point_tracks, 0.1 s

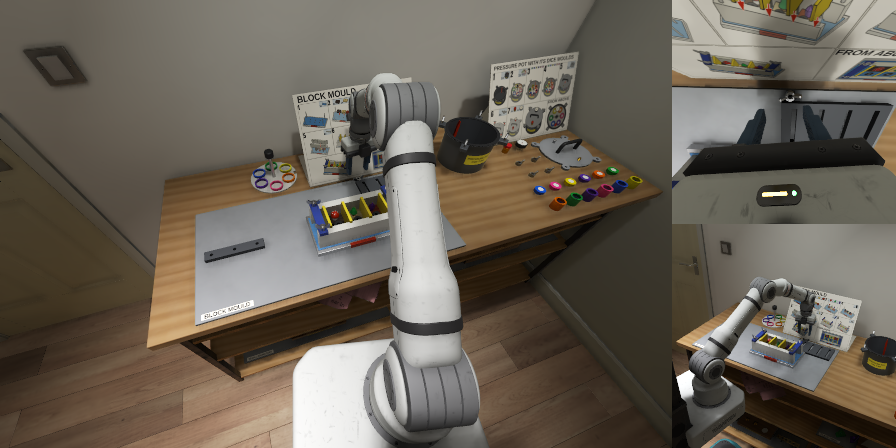R 74 -192 934, -1 64 77, 91 -31 27, 54. Base. Camera 678, 0 -63 -77
0: (359.1, 136.6, 0.842)
1: (346.9, 170.1, 0.924)
2: (365.9, 164.6, 0.944)
base: (0.000, 0.000, 0.000)

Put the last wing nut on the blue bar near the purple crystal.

0: (359.7, 138.4, 0.860)
1: (348.3, 171.8, 0.940)
2: (365.8, 165.1, 0.964)
